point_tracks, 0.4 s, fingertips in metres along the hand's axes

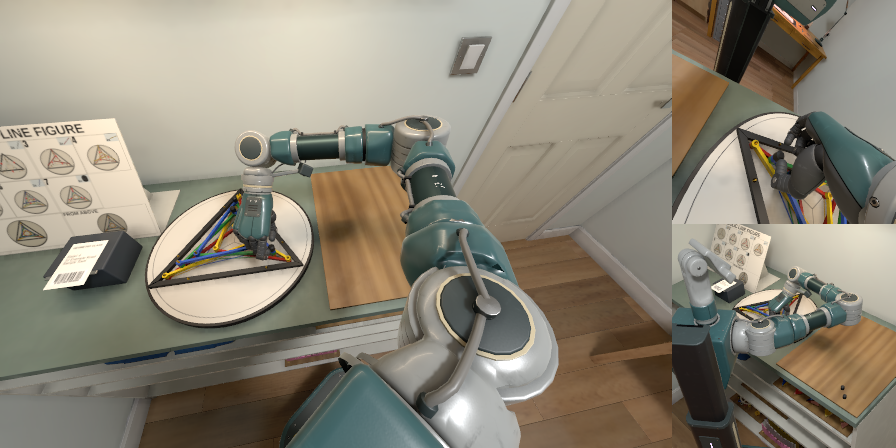R -159 57 538, -1 67 74, -10 74 -67, 13, tips 17 27 106, 18 67 108, 6 43 74, -10 40 64, -22 39 58. Base. Head -45 51. Camera 519, 0 -63 -78
0: (256.4, 211.3, 0.449)
1: (270.8, 241.3, 0.549)
2: (266.8, 252.3, 0.527)
3 thumb: (0.017, 0.027, 0.106)
4 index: (0.018, 0.067, 0.108)
5 middle: (0.006, 0.043, 0.074)
6 ring: (-0.010, 0.040, 0.064)
7 little: (-0.022, 0.039, 0.058)
base: (0.000, 0.000, 0.000)
head: (-0.784, 0.892)

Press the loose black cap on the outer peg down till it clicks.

0: (254.3, 213.5, 0.440)
1: (268.8, 246.1, 0.536)
2: (264.4, 257.2, 0.513)
3 thumb: (0.017, 0.028, 0.106)
6 ring: (-0.010, 0.040, 0.066)
7 little: (-0.021, 0.039, 0.060)
head: (-0.782, 0.891)
